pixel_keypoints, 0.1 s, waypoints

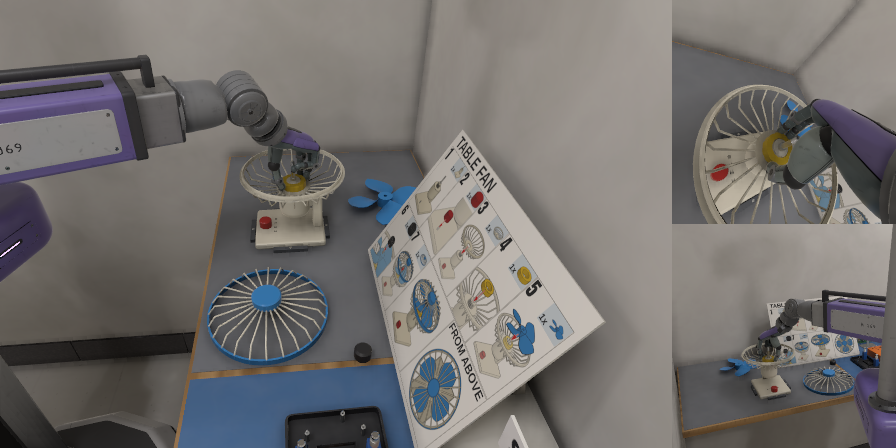R -85 -91 880, -1 79 61, 66 -45 60, 45, tips 15 17 122, 24 77 123, 7 77 122, -8 31 78, -18 32 70. Camera 596, 1 -79 -61

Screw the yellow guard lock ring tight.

R453346500447436509466425492t500510498i499493500m500493499r500500497l501500499
